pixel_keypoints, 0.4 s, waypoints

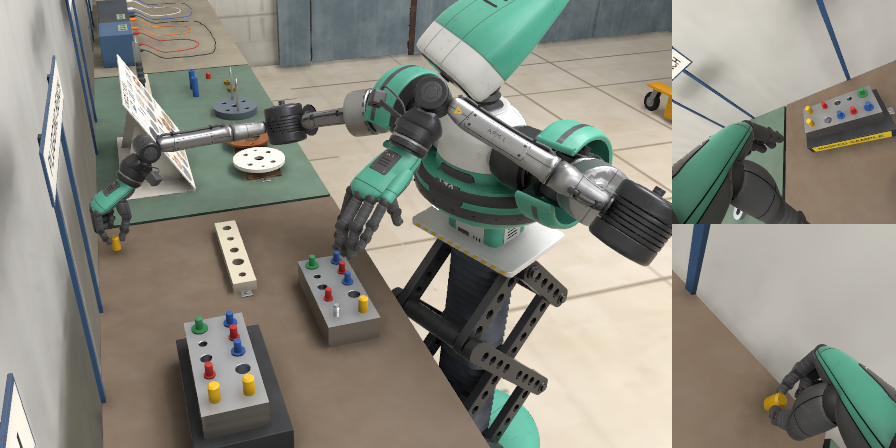R -510 32 1566, -2 86 51, -85 25 -46, 5, tips 15 31 124, 16 59 125, 6 44 72, -10 40 64, -21 39 58. L 51 12 1041, 0 86 52, 77 -33 55, 96, tips 15 12 123, 21 -106 124, 4 -106 125, -13 -107 122, -28 -104 102. Base. Camera 880, 0 -86 -52

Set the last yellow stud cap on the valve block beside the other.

R295448469306517470298521471t501512497i502490496m500500496r500500496l501500497 L535404500 B500500500
